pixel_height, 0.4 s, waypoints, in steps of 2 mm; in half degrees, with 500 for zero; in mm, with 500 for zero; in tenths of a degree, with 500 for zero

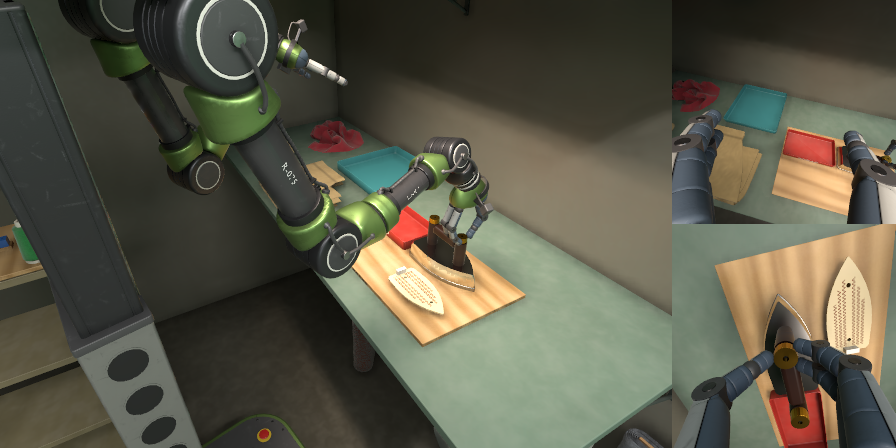R 280 603 851, 0 100 0, -93 0 -36, 21, tips 0 -20 145, 12 18 147, -12 19 146. L -44 287 1139, 65 58 50, 61 -1 -79, 126, tips 0 75 145, 12 -74 147, -12 -74 147. Base. Camera 1646, -2 55 84, 100 4 0

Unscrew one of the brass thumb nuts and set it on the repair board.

R462234522500613500504t500499501i500500500m500500500 L323075679 B500500500
